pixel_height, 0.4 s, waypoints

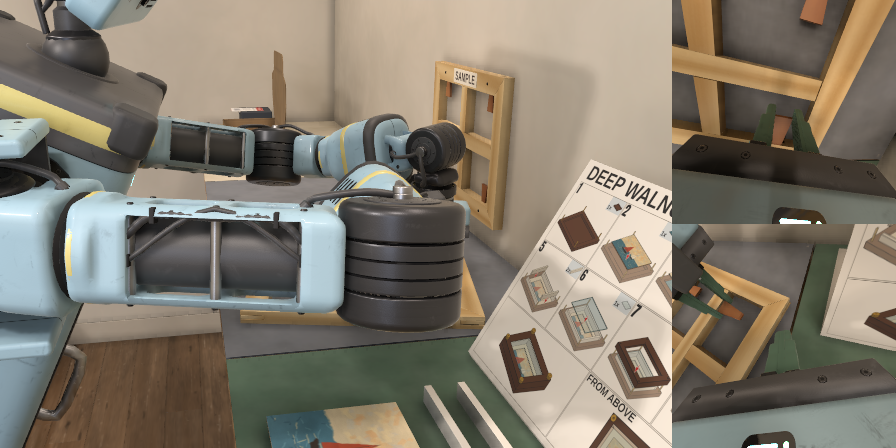R 139 394 892, 55 72 43, 60 2 -80, 0. L 150 419 1040, 0 100 1, 100 0 -5, 23. Base. Camera 459, 0 30 95, 100 -1 0

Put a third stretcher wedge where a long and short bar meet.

R433319027501490496500 L427288019500499500489 B500500500
